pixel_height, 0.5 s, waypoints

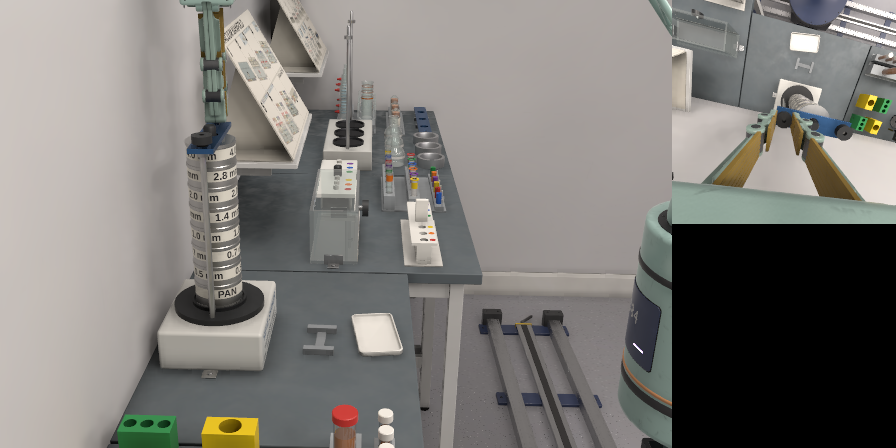R -194 300 1264, 0 100 0, 5 0 -100, 29. Camera 703, 0 37 93, 100 0 0

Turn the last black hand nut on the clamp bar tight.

R215105402500498500511
